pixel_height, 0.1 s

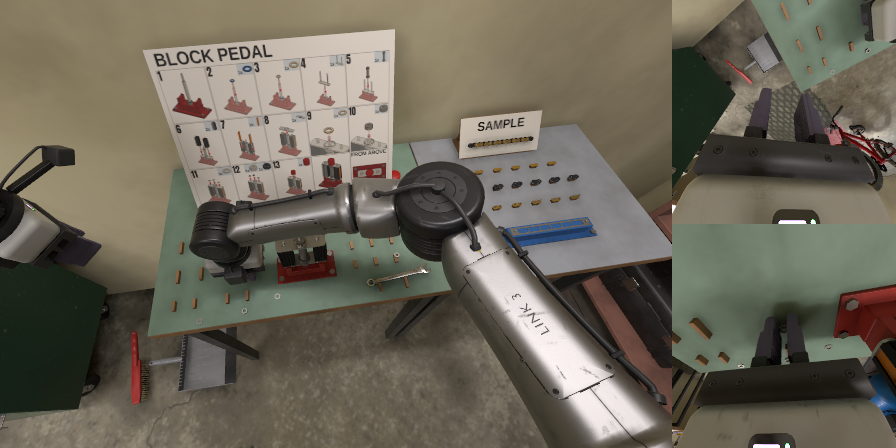R -185 582 221, 0 100 0, 99 0 14, 11. L -387 399 191, 9 99 15, 85 0 -53, 31. Base. Head -8 60. Camera 601, 0 87 50, 100 0 0

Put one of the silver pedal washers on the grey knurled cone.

R242264050500500500498 L075245203 B500500500
